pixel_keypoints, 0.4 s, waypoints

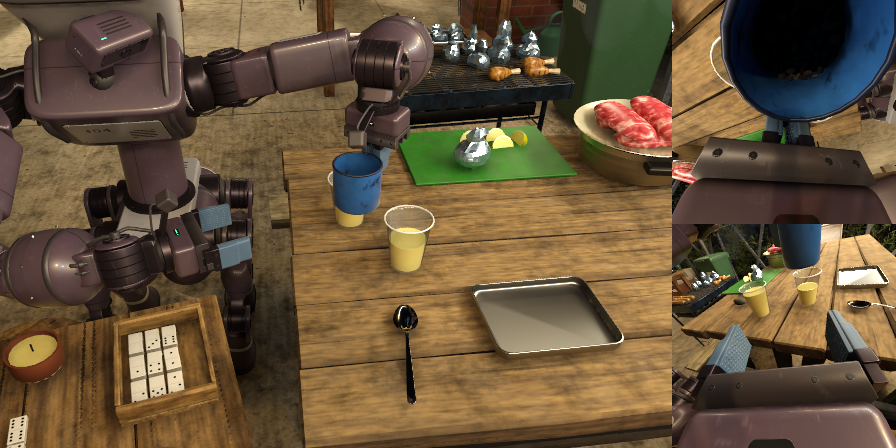R -167 12 964, 90 -26 35, 44 51 -74, 94. L 67 -103 1011, 1 81 59, -85 -30 43, 8. Camera 684, -1 -82 -57

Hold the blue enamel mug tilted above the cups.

R322539499386483499408537500 L492351505489443505497450504
